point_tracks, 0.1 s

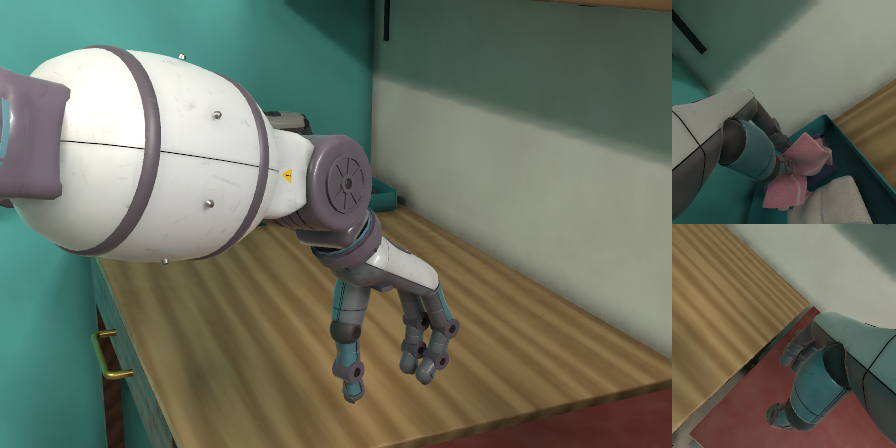R 51 151 860, -2 95 30, 79 -17 59, 62, tips 21 17 154, 30 99 155, 6 99 154. L -65 -132 1867, 42 76 50, -82 55 -16, 0, tips 21 -50 154, 30 -67 155, 4 -59 153. Base. Camera 543, 1 -95 -30
0: (388.6, 260.1, 0.824)
1: (353.6, 381.4, 0.836)
2: (413.3, 359.4, 0.884)
3: (0.021, 0.017, 0.154)
4: (0.030, 0.099, 0.155)
5: (0.006, 0.099, 0.154)
10: (281.6, 119.6, 1.808)
11: (302.2, 166.2, 1.866)
12: (309.6, 161.3, 1.869)
13: (0.021, -0.050, 0.154)
14: (0.030, -0.067, 0.155)
15: (0.004, -0.059, 0.153)
base: (0.000, 0.000, 0.000)

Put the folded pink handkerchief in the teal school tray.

0: (388.3, 259.8, 0.824)
1: (353.3, 381.2, 0.836)
2: (413.2, 359.2, 0.884)
10: (265.7, 132.8, 1.803)
11: (290.1, 177.3, 1.863)
12: (297.2, 171.8, 1.865)
13: (0.026, -0.089, 0.134)
14: (0.029, -0.041, 0.142)
15: (0.007, -0.048, 0.147)
